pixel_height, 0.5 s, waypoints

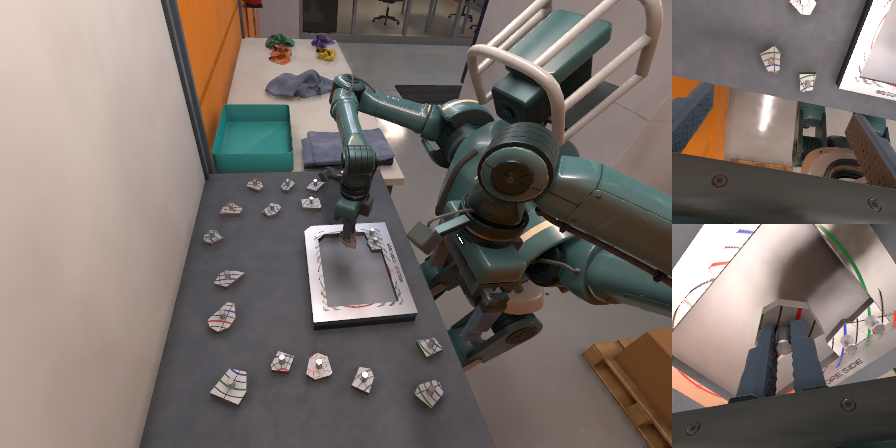R 68 581 608, -1 100 -1, 39 1 92, 13. L 183 369 274, 0 100 0, -13 0 99, 110. Base. Camera 693, 4 68 74, 100 -6 0

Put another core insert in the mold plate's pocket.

R379239102499482499487 L452292324
